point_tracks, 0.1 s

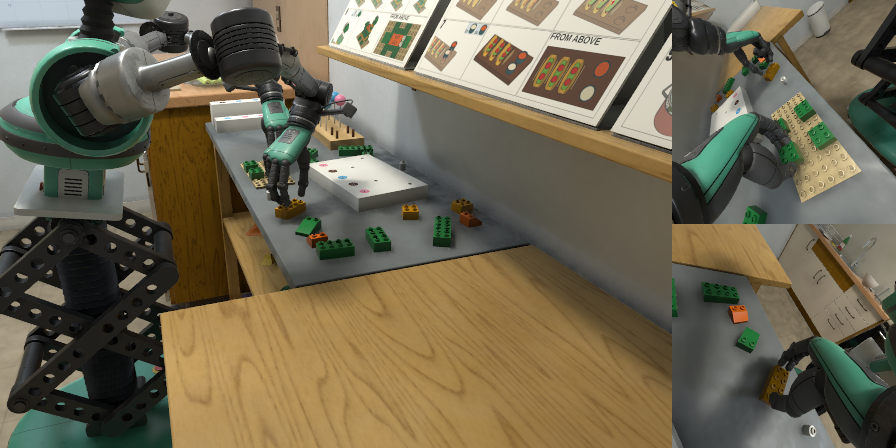R -90 -60 1138, 2 92 40, -57 34 -75, 42, tips 15 18 124, 24 75 125, 6 76 125, -10 40 66, -21 39 59. L -159 -176 1418, 1 91 41, -33 -38 86, 25, tips 15 -28 124, 24 -68 125, 6 -68 125, -10 -41 57, -21 -40 52. Base. Camera 1267, -1 -91 -40
0: (288.6, 137.1, 1.090)
1: (300.9, 189.6, 1.161)
2: (281.9, 198.6, 1.115)
3: (0.015, 0.018, 0.124)
4: (0.024, 0.075, 0.125)
5: (0.006, 0.076, 0.125)
6: (-0.010, 0.040, 0.066)
7: (-0.021, 0.039, 0.059)
10: (270.4, 108.0, 1.369)
11: (271.1, 152.2, 1.438)
12: (275.1, 157.0, 1.399)
13: (0.015, -0.028, 0.124)
14: (0.024, -0.068, 0.125)
15: (0.006, -0.068, 0.125)
16: (-0.010, -0.041, 0.057)
17: (-0.021, -0.040, 0.052)
base: (0.000, 0.000, 0.000)

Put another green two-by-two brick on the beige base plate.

0: (288.9, 137.6, 1.090)
1: (301.2, 190.3, 1.160)
2: (282.0, 199.0, 1.114)
5: (0.006, 0.075, 0.125)
10: (270.3, 108.4, 1.370)
11: (271.7, 153.3, 1.432)
12: (274.4, 156.5, 1.406)
13: (0.019, -0.065, 0.107)
14: (0.022, -0.050, 0.119)
15: (0.005, -0.049, 0.117)
17: (-0.021, -0.041, 0.052)
